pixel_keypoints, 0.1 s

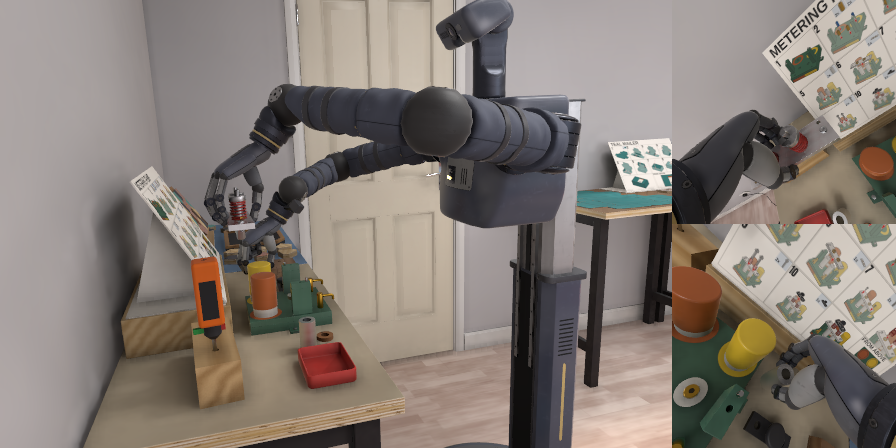R -192 119 1193, 5 98 20, -94 11 -32, 23, tips 15 27 124, 24 67 125, 6 65 125, -10 40 57, -21 40 52. L -180 -15 879, 5 98 20, 97 -10 23, 38, tips 15 -20 124, 21 -73 126, 4 -74 125, -12 -74 122, -28 -70 109. Base. Camera 426, -5 -98 -20

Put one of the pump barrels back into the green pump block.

R421472487430541485419544489t503516495i499490497m499493497r500502499l500501499 L397387500415483498391486501t500470491i500518496m500510497r500504499l500500500 B500500500
